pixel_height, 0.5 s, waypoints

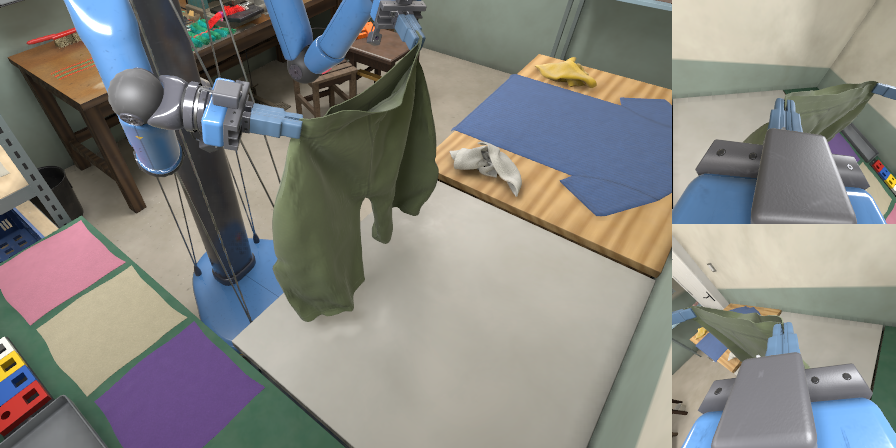R -74 362 550, 97 22 -3, -7 15 -99, 3. L 140 362 828, 28 22 -94, -94 -15 -31, 3. Base. Camera 1047, -2 72 69, 100 3 0

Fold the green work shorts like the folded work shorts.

R296127683500500500497 L417042682500500500497 B464500500
